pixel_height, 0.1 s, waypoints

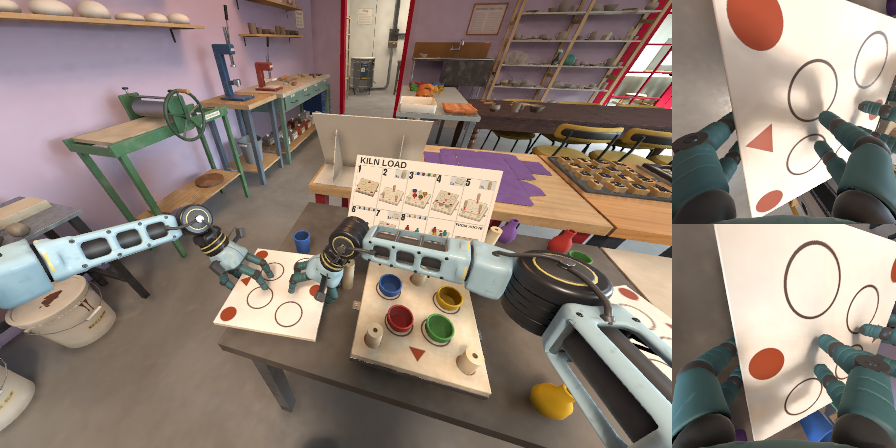R -67 501 341, -43 90 7, -89 -44 14, 74, tips 19 -47 131, 19 43 131, -19 42 131, -19 -48 131. L -218 501 363, 43 90 -7, 89 -44 -14, 77, tips 19 44 131, 19 -49 131, -19 -49 131, -19 43 131. Base. Camera 551, 0 64 77, 100 0 0

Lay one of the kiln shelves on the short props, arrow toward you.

R311271110500484500457t500520499i500474497m500474497r500530498 L249273110500484500486t500500500i500509501m500510501r500500500 B500500501
